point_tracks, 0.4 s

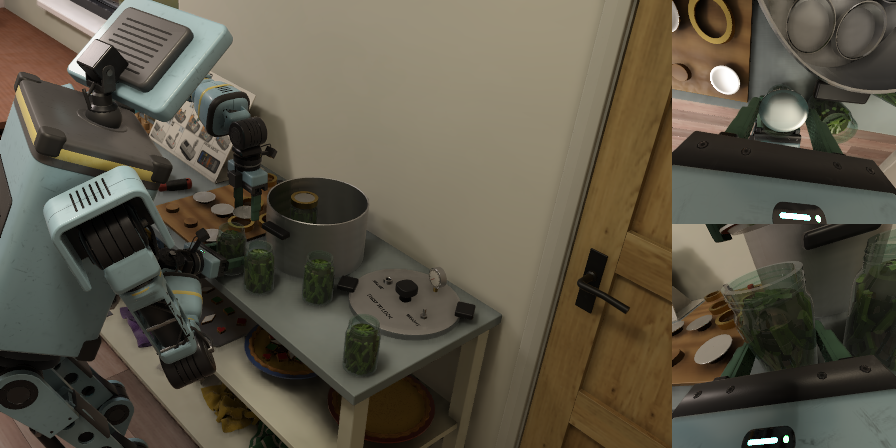R -263 75 1933, 65 -13 75, 72 40 -56, 75. L -224 -36 1899, -7 87 49, 63 43 -65, 64. Base. Camera 1082, 7 -87 -49
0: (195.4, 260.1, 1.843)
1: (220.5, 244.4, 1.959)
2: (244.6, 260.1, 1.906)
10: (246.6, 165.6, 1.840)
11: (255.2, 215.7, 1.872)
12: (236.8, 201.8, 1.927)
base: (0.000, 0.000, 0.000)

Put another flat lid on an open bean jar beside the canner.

0: (195.3, 260.1, 1.843)
1: (221.0, 244.8, 1.958)
2: (243.7, 259.6, 1.908)
10: (247.4, 166.6, 1.837)
11: (255.6, 216.2, 1.871)
12: (238.2, 203.4, 1.922)
